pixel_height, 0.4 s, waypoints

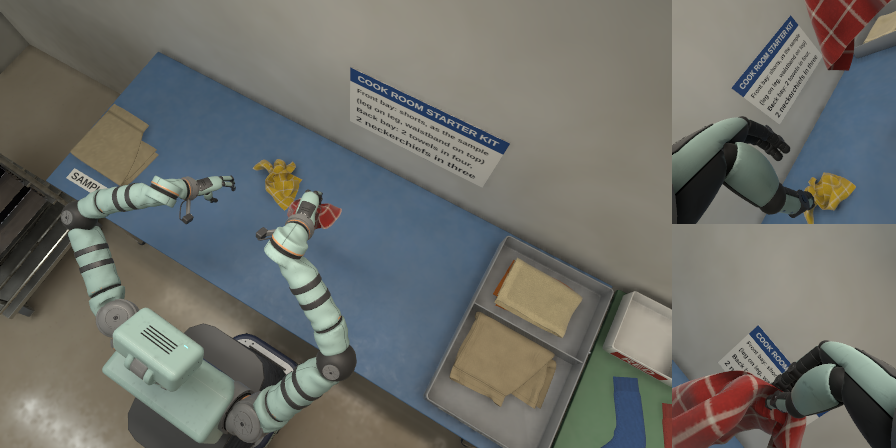R -78 1092 449, 15 93 35, 35 -38 86, 0, tips 13 31 105, 18 44 106, 4 44 107. L -358 1291 567, 15 98 10, -81 18 -56, 48, tips 13 -9 105, 18 -70 105, 4 -70 105. Base. Camera 1707, -2 94 34, 100 2 0

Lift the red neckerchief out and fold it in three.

R313202622500500501500t505538477i496474486m500484490 L222192423500500501501t500500500i501500500m500500500 B500500500
